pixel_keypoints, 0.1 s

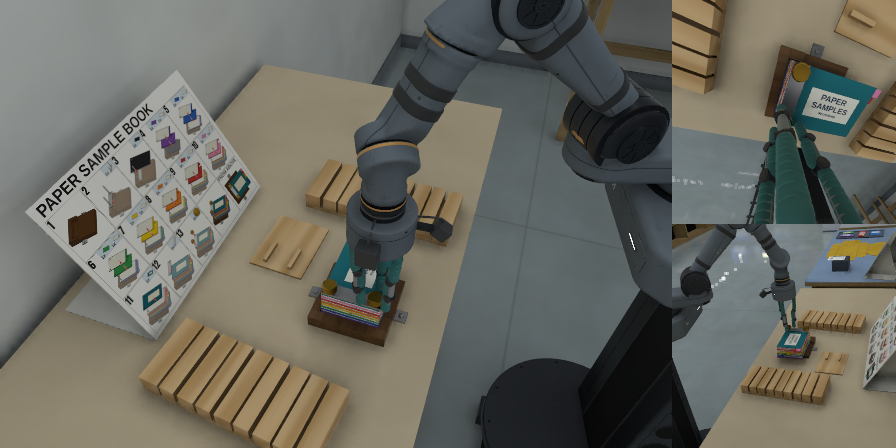R 65 116 916, 0 70 71, -62 -56 55, 34. Base. Camera 832, 0 -70 -72

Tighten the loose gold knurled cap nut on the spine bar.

R542530500553612508524595493 B500500500
